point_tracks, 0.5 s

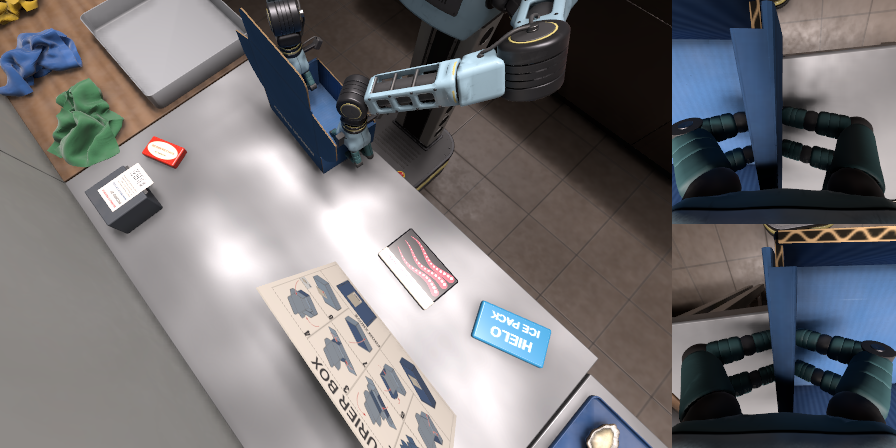R -111 -399 906, 3 31 95, 58 77 -27, 10, tips 19 -11 105, 19 15 107, -19 15 107, -19 -9 103. L 45 -192 843, 2 30 95, 59 77 -26, 3, tips 19 3 104, 19 -16 105, -19 -16 105, -19 3 102. Base. Camera 1577, -2 -31 -95
0: (290.6, 53.3, 0.792)
1: (294.7, 84.1, 0.910)
2: (300.1, 90.7, 0.902)
3: (0.019, -0.011, 0.105)
4: (0.019, 0.015, 0.107)
5: (-0.019, 0.015, 0.107)
6: (-0.019, -0.009, 0.103)
10: (352.7, 126.6, 0.728)
11: (353.9, 155.9, 0.840)
12: (348.8, 149.9, 0.845)
13: (0.019, 0.003, 0.104)
14: (0.019, -0.016, 0.105)
15: (-0.019, -0.016, 0.105)
16: (-0.019, 0.003, 0.102)
base: (0.000, 0.000, 0.000)

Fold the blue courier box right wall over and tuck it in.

0: (291.6, 61.8, 0.820)
1: (296.4, 91.2, 0.937)
2: (300.0, 95.6, 0.932)
3: (0.019, -0.008, 0.102)
4: (0.019, 0.009, 0.104)
5: (-0.019, 0.008, 0.104)
6: (-0.019, -0.002, 0.099)
10: (352.2, 128.5, 0.735)
11: (353.5, 156.8, 0.847)
12: (349.1, 151.7, 0.852)
13: (0.019, -0.002, 0.101)
14: (0.019, -0.006, 0.098)
15: (-0.019, -0.004, 0.097)
16: (-0.019, -0.007, 0.097)
